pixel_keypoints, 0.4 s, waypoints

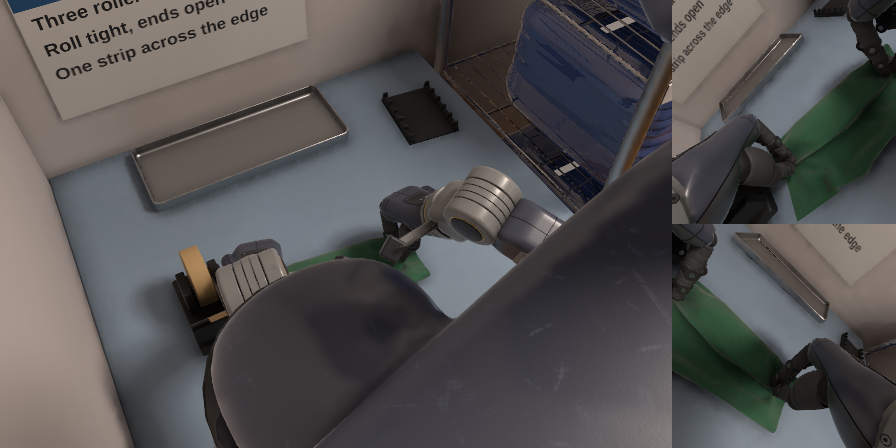R 94 37 960, 2 61 79, -54 -66 52, 0, tips 16 41 125, 26 48 125, 9 51 126, -10 40 62, -21 39 56. L -86 100 918, 2 61 80, 21 77 -60, 0, tips 14 -39 125, 23 -49 125, 9 -50 126, -10 -40 61, -21 -40 55. Base. Camera 1643, -3 -62 -78

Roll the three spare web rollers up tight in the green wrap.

R569455498568543498560529498t501525490i495490496m497489494r500500496l500501497 L428531498t503474489i497512495m497511494r500499496l500499497 B500500500
